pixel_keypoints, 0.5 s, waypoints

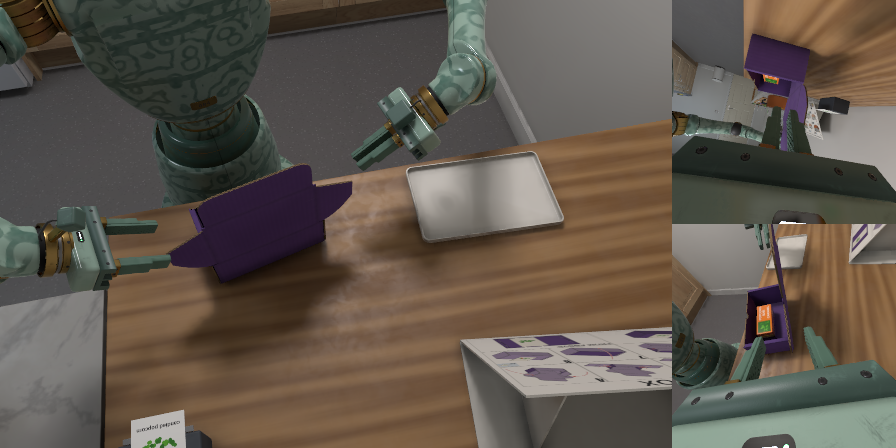R -266 29 779, 74 -3 67, 45 76 -47, 55. L 44 -110 899, -78 57 25, 42 78 -46, 10. Base. Camera 876, -2 -51 -86

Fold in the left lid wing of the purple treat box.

R295525551366498540379543551 L584392468528469469520448469 B500500500
